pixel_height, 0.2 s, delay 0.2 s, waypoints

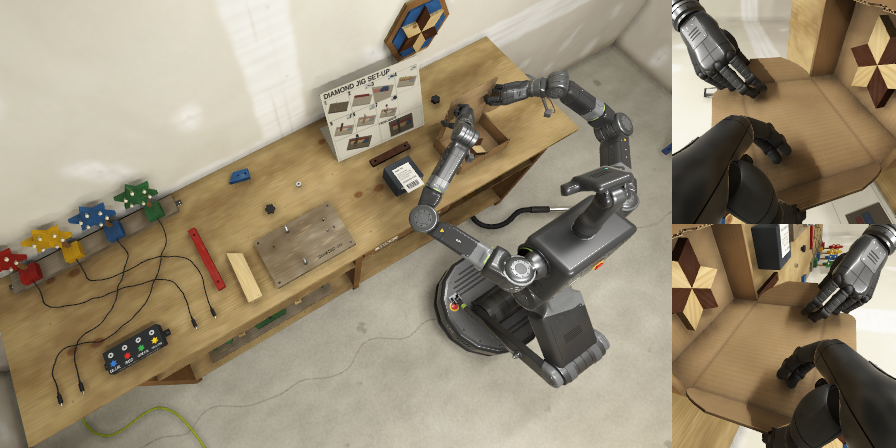R 584 1208 1018, -35 64 68, -88 1 -47, 51, tips 13 13 125, 23 80 125, 6 77 125, -10 41 66, -21 39 59. L 406 1208 912, -43 64 64, -83 0 -55, 52, tips 13 -12 125, 24 -80 125, 6 -77 124, -10 -40 67, -21 -39 60. Base. Camera 1409, -2 93 37, 100 3 0

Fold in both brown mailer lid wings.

R489098195500512501499t508504500i500500500m500506502r500500500l500500500 L454117195500487499499t506496500i500500500m500495502r500499500l501500500 B500500500
